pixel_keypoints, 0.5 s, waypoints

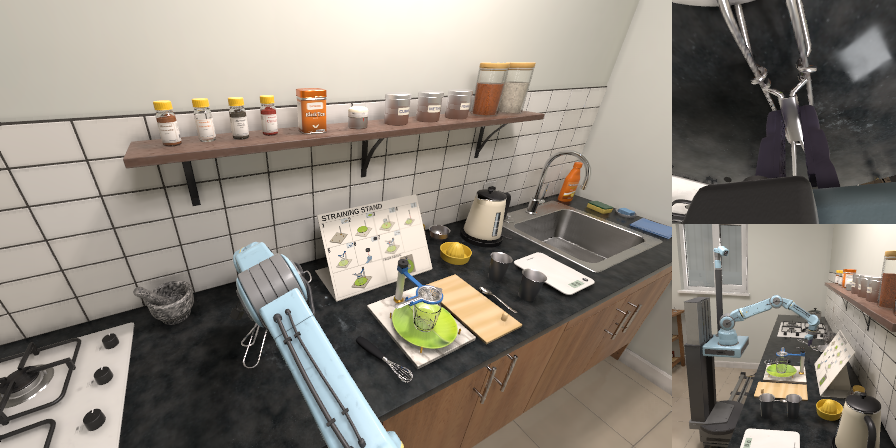R -227 274 896, -2 91 41, 99 6 -9, 13. Base. Camera 731, 0 -88 -48

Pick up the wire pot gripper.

R419587500414636501431638499 B500500500
